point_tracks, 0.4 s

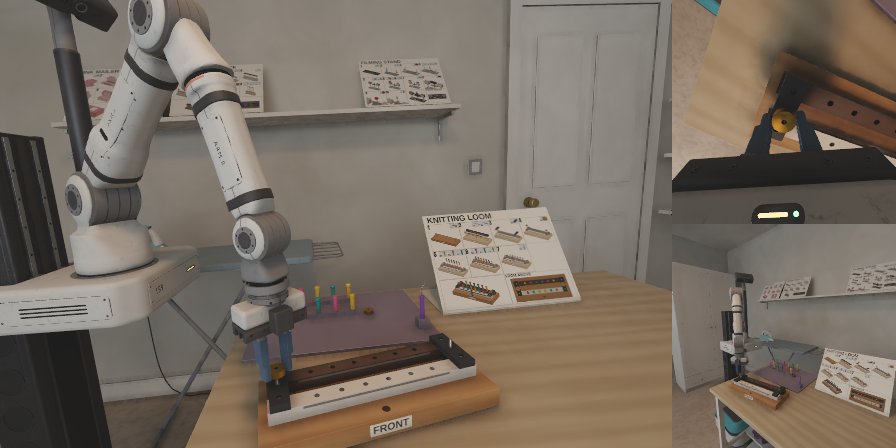R -100 238 508, 7 99 15, 75 -15 65, 29. Base. Camera 406, -6 -99 -15
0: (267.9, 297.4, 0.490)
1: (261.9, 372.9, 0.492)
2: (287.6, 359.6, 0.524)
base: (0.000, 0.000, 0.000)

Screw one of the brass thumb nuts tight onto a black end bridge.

0: (268.2, 300.2, 0.491)
1: (270.1, 371.4, 0.502)
2: (280.7, 365.8, 0.515)
